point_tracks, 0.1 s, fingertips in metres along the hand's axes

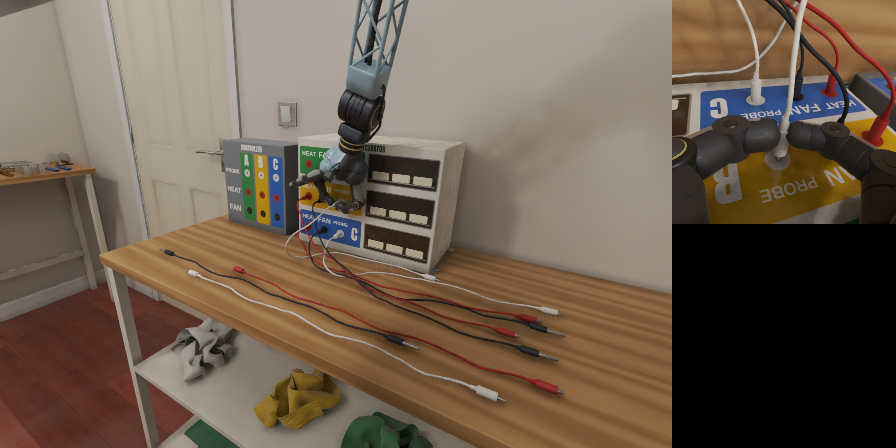R -5 -49 908, -22 75 62, -83 -48 28, 4, tips 0 -15 157, 30 127 155, 0 12 159, -30 126 156. Camera 1222, 3 -94 -33
0: (343.7, 167.9, 0.833)
1: (336.8, 207.2, 0.904)
2: (329.6, 203.1, 0.911)
3 thumb: (0.000, -0.015, 0.157)
4 index: (0.030, 0.127, 0.155)
5 middle: (0.000, 0.012, 0.159)
6 ring: (-0.030, 0.126, 0.156)

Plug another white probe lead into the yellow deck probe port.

0: (344.9, 166.4, 0.833)
1: (338.4, 204.3, 0.910)
2: (332.3, 201.0, 0.915)
3 thumb: (0.000, 0.004, 0.144)
5 middle: (0.000, -0.018, 0.137)
6 ring: (-0.030, 0.126, 0.155)
